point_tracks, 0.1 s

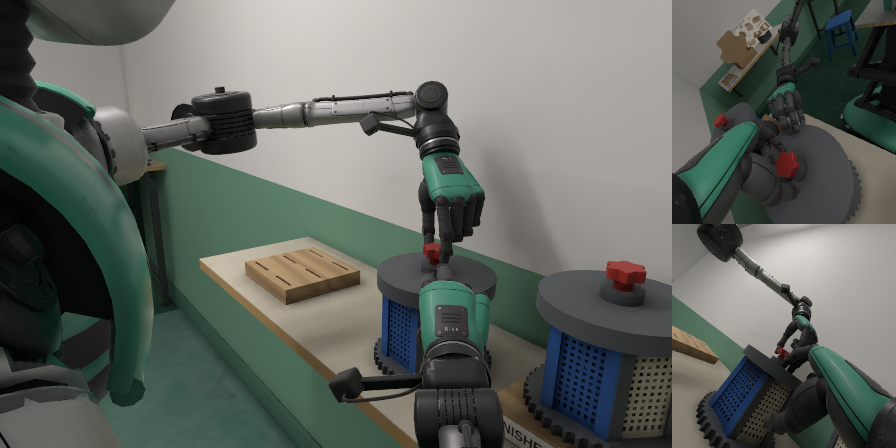R 128 124 627, 16 30 94, 8 -95 29, 70, tips 15 4 125, 24 89 125, 7 89 125, -10 40 66, -21 39 59. L 147 35 707, -2 96 29, -17 -29 94, 29, tips 15 -16 124, 16 -77 126, 7 -44 74, -10 -40 66, -21 -39 58. Base. Camera 413, -1 -96 -28
0: (438.0, 306.1, 0.515)
1: (433.2, 354.9, 0.614)
2: (434.9, 284.5, 0.641)
3: (0.015, 0.004, 0.125)
4: (0.024, 0.089, 0.125)
5: (0.007, 0.089, 0.125)
6: (-0.010, 0.040, 0.066)
7: (-0.021, 0.039, 0.059)
10: (443.0, 165.4, 0.672)
11: (429.9, 241.7, 0.730)
12: (442.4, 253.1, 0.684)
13: (0.015, -0.016, 0.124)
14: (0.016, -0.077, 0.126)
15: (0.007, -0.044, 0.074)
16: (-0.010, -0.040, 0.066)
17: (-0.021, -0.039, 0.058)
base: (0.000, 0.000, 0.000)

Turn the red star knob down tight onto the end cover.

0: (438.7, 312.0, 0.518)
1: (433.9, 356.5, 0.618)
2: (435.5, 297.7, 0.642)
4: (0.023, 0.075, 0.125)
5: (0.006, 0.081, 0.125)
10: (442.7, 166.0, 0.673)
11: (423.3, 243.5, 0.725)
12: (450.2, 252.3, 0.689)
17: (-0.021, -0.039, 0.059)
